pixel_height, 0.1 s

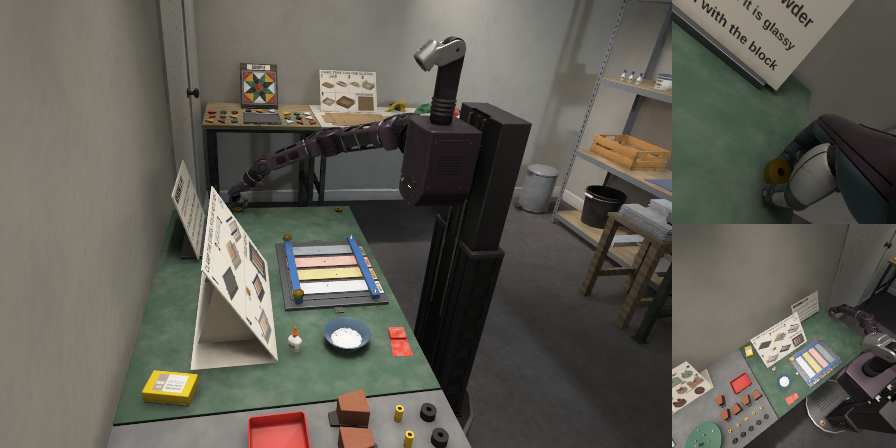R -320 752 1519, 0 100 0, -100 0 -7, 16, tips 13 19 105, 12 58 106, 5 37 62, -8 34 55, -18 32 50. Base. Camera 765, 3 46 89, 100 -7 0

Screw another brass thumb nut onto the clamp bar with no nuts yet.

R237208013500500500485t501517495i503483494m500500497r500500497l500500498 B500500500
